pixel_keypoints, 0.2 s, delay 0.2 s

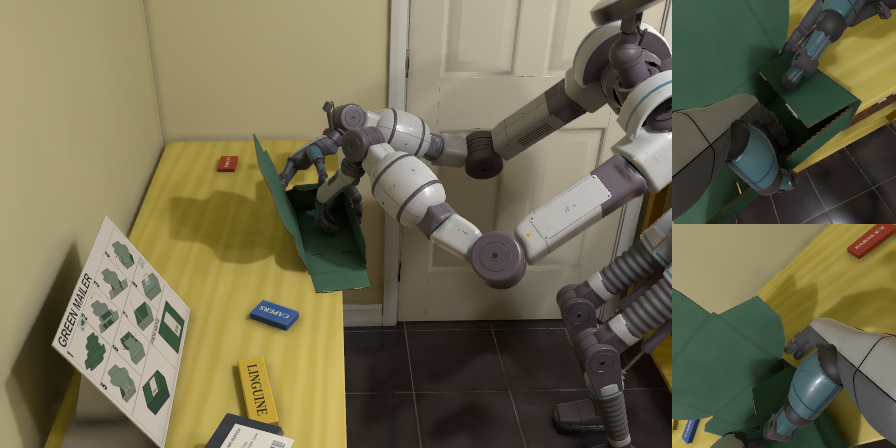R -96 -103 2114, -9 82 -57, -85 24 47, 116, tips 18 -8 152, 30 128 154, 6 129 154. L 24 -9 2061, 30 78 55, 95 -25 -18, 42, tips 21 -25 154, 29 -88 154, 6 -88 153. Base. Camera 1902, -1 -85 -52

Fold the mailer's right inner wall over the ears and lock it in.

R458401500482434501441461488t503502500i500500500 L494445503521492502496503503t500499500i500496501m500497501 B500500500
